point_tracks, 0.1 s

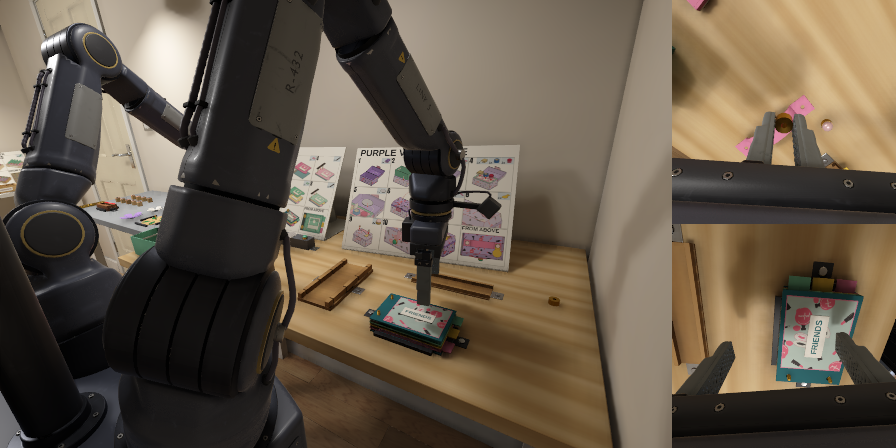R 165 101 558, 7 94 33, -41 33 -85, 100. L -328 14 918, 7 94 33, 99 -11 10, 17. Base. Camera 369, -7 -94 -33
0: (429.9, 216.0, 0.519)
1: (433.0, 265.2, 0.610)
2: (422.2, 298.3, 0.507)
10: (214.2, 187.6, 0.878)
11: (228.8, 227.1, 0.920)
12: (215.9, 228.6, 0.916)
base: (0.000, 0.000, 0.000)

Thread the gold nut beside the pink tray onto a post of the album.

0: (464.6, 212.8, 0.514)
1: (458.3, 262.5, 0.607)
2: (462.7, 296.5, 0.499)
10: (227.1, 188.6, 0.850)
11: (240.4, 229.3, 0.893)
12: (229.4, 231.0, 0.886)
